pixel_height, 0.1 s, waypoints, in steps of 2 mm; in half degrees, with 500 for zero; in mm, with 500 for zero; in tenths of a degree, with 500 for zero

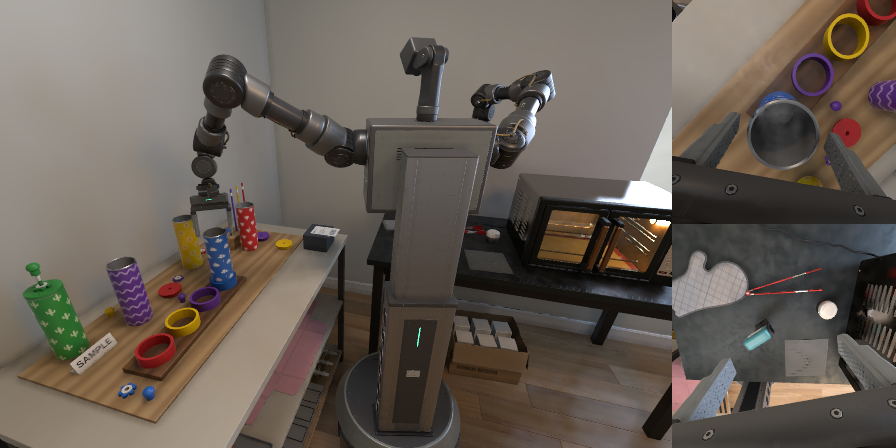R 672 347 1490, 0 100 0, 100 0 -2, 110. L -401 455 913, 7 97 -23, -96 0 -29, 91. Base. Camera 1532, 0 43 90, 100 0 0

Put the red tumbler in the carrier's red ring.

R474157592 L216215558502500500500 B500500500
